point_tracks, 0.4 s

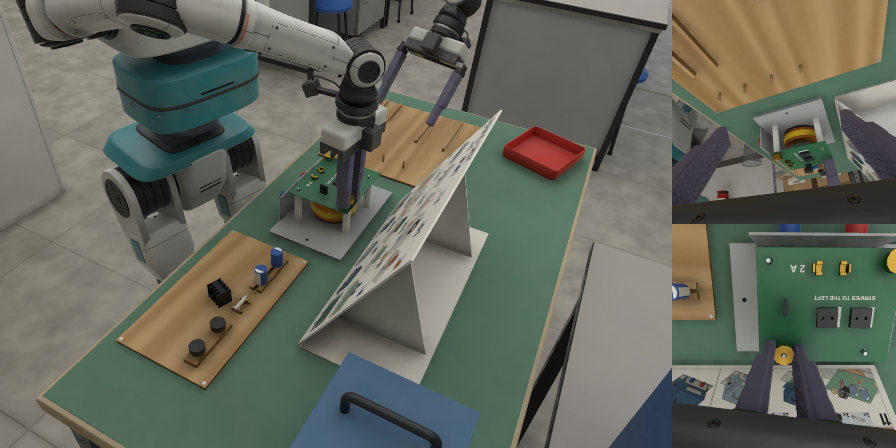R 22 -50 978, -6 75 65, 59 -50 63, 20. L 151 -253 1164, -46 88 12, 75 46 -48, 128. Base. Camera 686, 5 -76 -65
0: (352.4, 139.8, 0.899)
1: (340.9, 201.2, 0.965)
2: (353.4, 190.8, 0.990)
10: (431.0, 57.0, 1.150)
11: (432.6, 119.7, 1.129)
12: (377.6, 95.5, 1.200)
base: (0.000, 0.000, 0.000)

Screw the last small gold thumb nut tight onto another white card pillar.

0: (352.4, 139.9, 0.899)
1: (343.2, 198.0, 0.972)
2: (351.4, 193.9, 0.983)
10: (431.0, 56.9, 1.150)
11: (432.7, 119.7, 1.129)
12: (377.7, 95.5, 1.200)
